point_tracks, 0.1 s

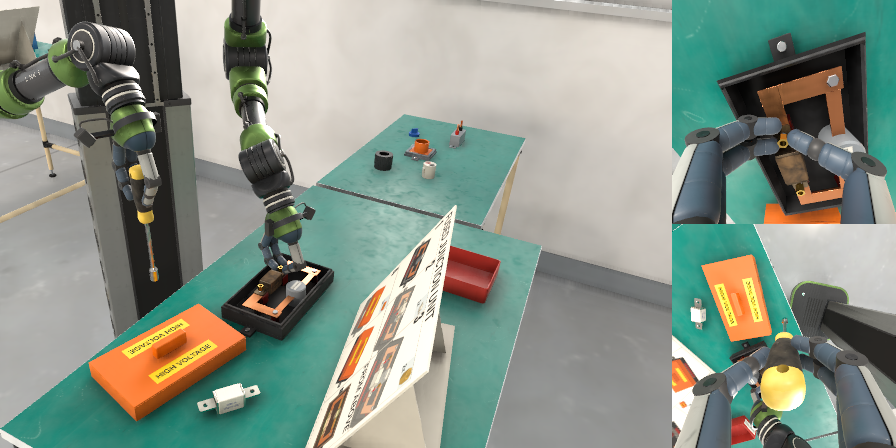R -329 -51 903, -6 87 49, -70 -39 60, 22, tips 0 -21 145, 12 16 146, -12 19 145. L -113 99 1131, -6 87 49, 67 40 -62, 6, tips 0 12 129, 12 -11 131, -12 -11 131. Base. Camera 685, 6 -87 -49
0: (130.9, 124.3, 0.844)
1: (145.9, 197.0, 0.890)
2: (134.0, 188.3, 0.916)
3: (0.000, -0.021, 0.145)
4: (0.012, 0.016, 0.146)
5: (-0.012, 0.019, 0.145)
10: (282.5, 220.3, 1.072)
11: (285.5, 272.5, 1.123)
12: (278.0, 266.9, 1.139)
13: (0.000, 0.012, 0.129)
14: (0.012, -0.011, 0.131)
15: (-0.012, -0.011, 0.131)
base: (0.000, 0.000, 0.000)

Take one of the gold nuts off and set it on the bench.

0: (130.8, 124.0, 0.844)
1: (143.8, 195.2, 0.895)
2: (136.0, 189.6, 0.911)
3: (0.000, 0.006, 0.133)
4: (0.012, -0.005, 0.137)
5: (-0.012, -0.004, 0.135)
10: (282.5, 220.3, 1.072)
11: (284.7, 271.8, 1.125)
12: (278.9, 267.5, 1.137)
13: (0.000, 0.008, 0.129)
14: (0.012, -0.006, 0.131)
15: (-0.012, -0.009, 0.131)
